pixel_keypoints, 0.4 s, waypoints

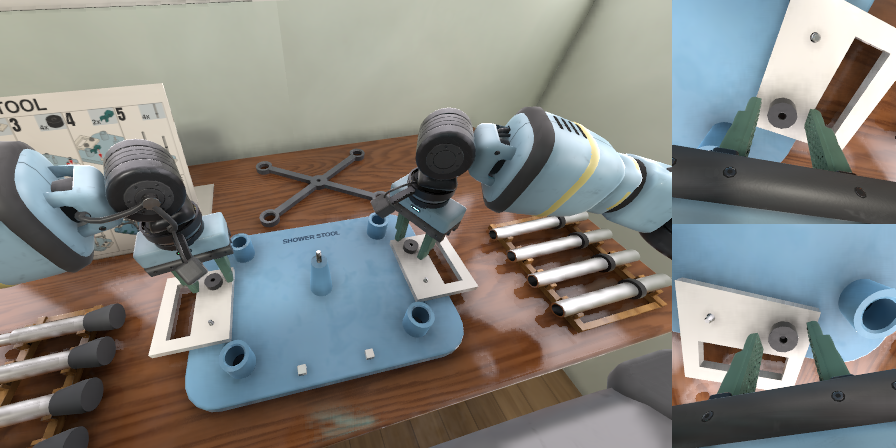R 143 36 495, 1 67 74, -62 -57 53, 45. L -211 93 443, 0 68 73, -93 27 -25, 45. Base. Camera 443, 0 -67 -74

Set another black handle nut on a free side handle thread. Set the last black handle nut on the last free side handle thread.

R602396542604484546568467524 L271494413298591413341555449 B500500500
